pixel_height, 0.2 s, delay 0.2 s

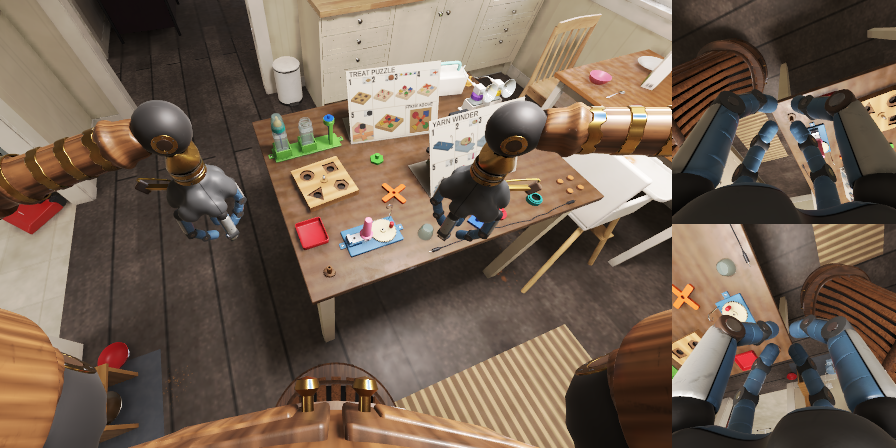R 275 579 363, 0 100 0, -71 0 -71, 26, tips 0 -23 179, 23 0 179, 0 23 179, -23 0 179. L -265 580 364, 0 100 0, -71 0 71, 32, tips 0 26 179, 25 0 179, 0 -26 179, -26 0 179. Base. Head 0 57. Camera 938, 0 84 54, 100 0 0

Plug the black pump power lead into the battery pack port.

R452226358500500500501i500500500m500500500r500500500 L223225358500500500501t500500500i500500500m500500500r500500500 B503465508 E499500
